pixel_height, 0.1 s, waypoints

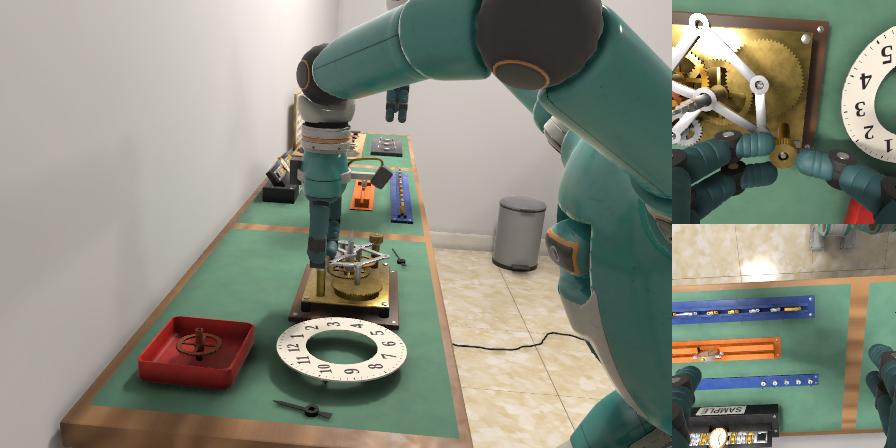R 123 143 1236, 0 100 0, -8 0 -100, 126, tips 0 -75 146, 12 74 147, -12 74 147. L -6 285 754, 0 100 1, -7 1 -100, 13, tips 0 17 129, 12 -14 131, -12 -12 130. Base. Camera 355, 1 30 96, 100 -5 0

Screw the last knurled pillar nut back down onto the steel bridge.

R395108213 L319261070500578501487t500496498i500502499m500500499 B501501500
